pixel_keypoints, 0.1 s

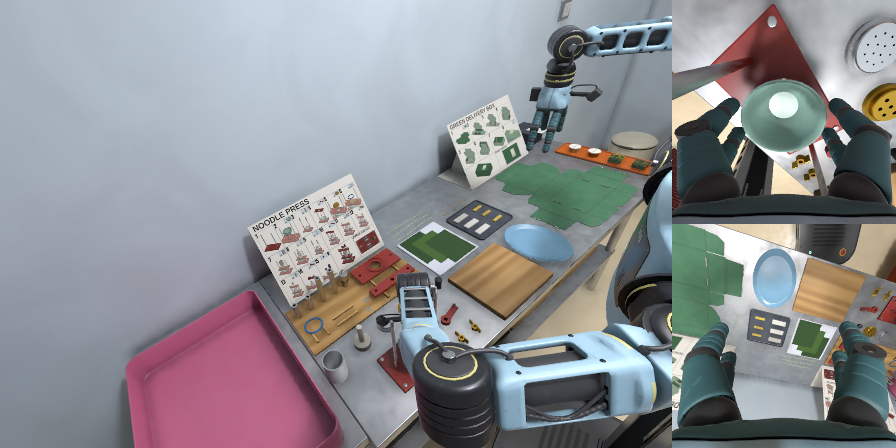R 561 -236 847, 17 78 60, -63 56 -53, 112, tips 19 -66 131, 19 66 131, -19 66 131, -19 -66 131. L 208 309 821, 18 77 61, 2 -62 78, 92, tips 19 54 131, 19 -54 131, -19 -54 131, -19 53 131. Base. Camera 832, -17 -78 -61

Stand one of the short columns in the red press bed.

R717299500 L577635500575646504583709496t500502500i500498500m500497500r500503500 B500500500
